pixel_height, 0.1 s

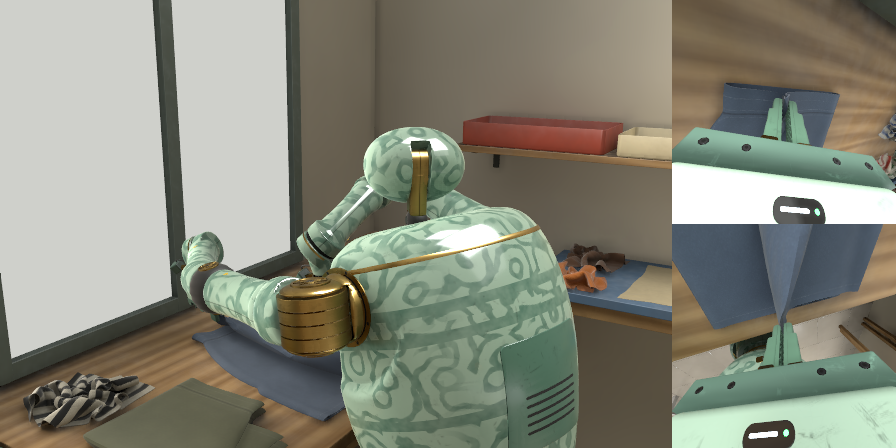R 25 572 1311, 27 96 6, 52 -19 83, 2. L -288 633 1608, 4 89 46, 59 -39 71, 7. Base. Camera 685, 0 25 97, 100 1 0

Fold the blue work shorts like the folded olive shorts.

R343352094506499498499 L214316046503501496497 B500500500
